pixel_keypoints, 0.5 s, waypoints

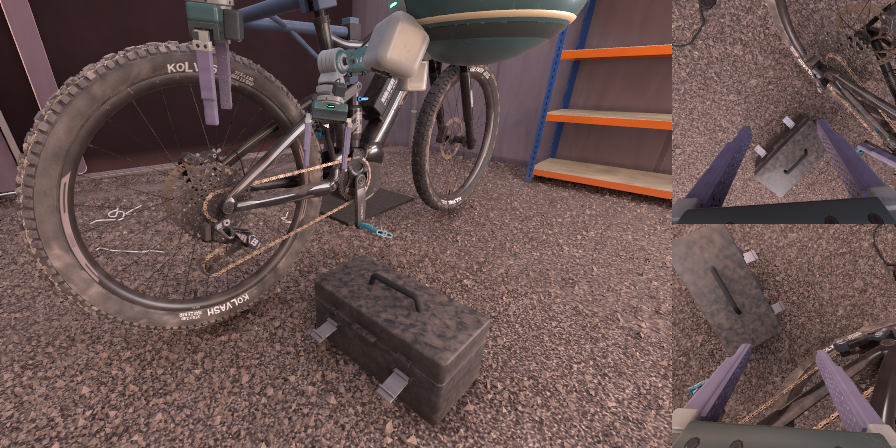R -26 -147 783, -8 99 13, -98 -6 -17, 80. L -185 -183 514, -10 83 55, -5 -56 83, 80. Camera 675, -1 -91 -41

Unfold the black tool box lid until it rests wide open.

R530363471544444446509433416 L375200519375309516383344550
